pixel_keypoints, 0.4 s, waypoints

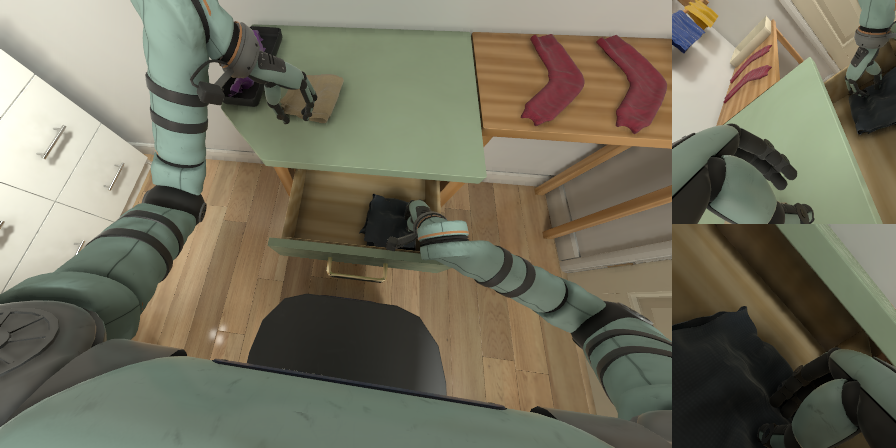R 187 -4 574, 4 33 94, 12 -94 33, 16, tips 12 25 104, 18 54 105, 3 54 105. L -77 -204 422, 4 33 94, -96 27 -6, 24, tips 13 -21 105, 18 -57 105, 4 -58 105. Base. Camera 1202, -4 -33 -94

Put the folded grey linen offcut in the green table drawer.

R586469513571509509571485513t501500500i500500500m500500500 L441235500449342500469334500t500500500i500499500m501500500 B500500500
